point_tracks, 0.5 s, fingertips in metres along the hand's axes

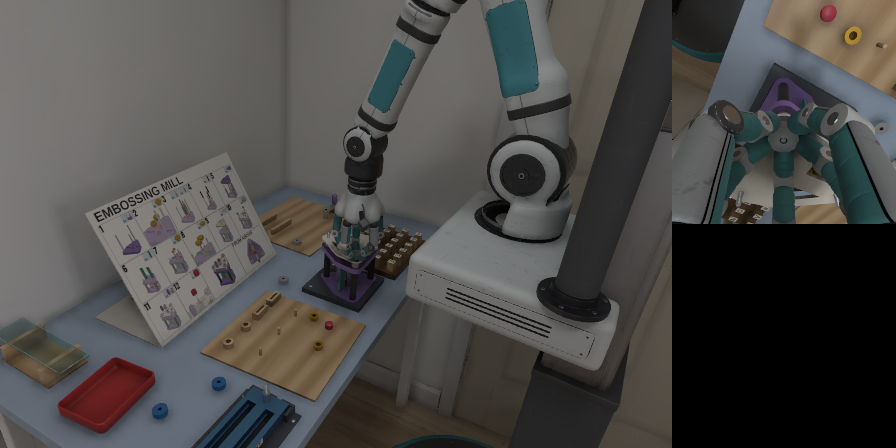R 45 61 1056, -5 88 47, -60 -40 69, 20, tips 0 -19 146, 17 -6 146, 10 14 146, -11 14 146, -18 -6 146. Base. Camera 686, 5 -88 -46
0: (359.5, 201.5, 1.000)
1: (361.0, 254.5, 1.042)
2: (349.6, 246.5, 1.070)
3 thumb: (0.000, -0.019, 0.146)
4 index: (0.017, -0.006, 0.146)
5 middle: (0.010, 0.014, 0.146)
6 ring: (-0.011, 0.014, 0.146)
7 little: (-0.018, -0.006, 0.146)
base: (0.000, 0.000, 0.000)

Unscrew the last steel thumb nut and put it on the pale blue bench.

0: (359.4, 201.2, 1.000)
1: (360.9, 250.1, 1.058)
2: (349.7, 250.4, 1.054)
3 thumb: (0.000, -0.009, 0.141)
4 index: (0.004, -0.002, 0.138)
5 middle: (0.001, 0.002, 0.138)
6 ring: (-0.002, 0.002, 0.138)
7 little: (-0.003, 0.000, 0.138)
